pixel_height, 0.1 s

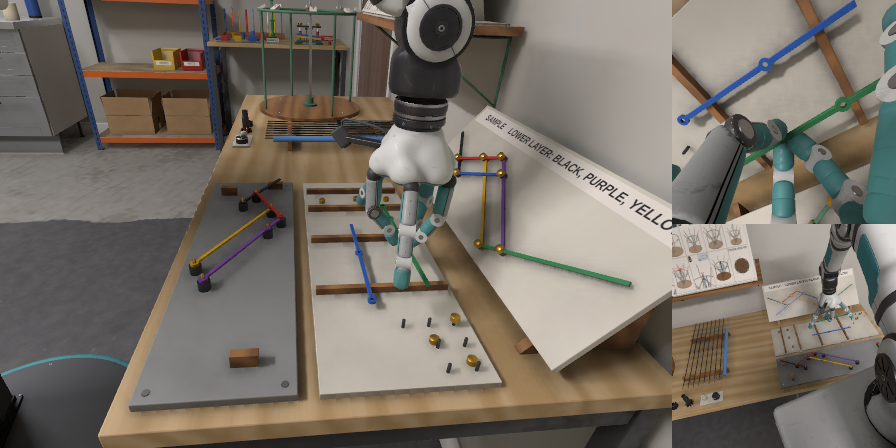R 99 270 451, 0 100 0, 99 0 16, 5, tips 0 -9 146, 101 -33 139, 7 9 147, -7 9 147, -100 -32 139. Camera 320, 2 49 87, 100 -4 0

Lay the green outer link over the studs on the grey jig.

R367241051501490501495t500503499i499500500m497497498r503497498l499500500
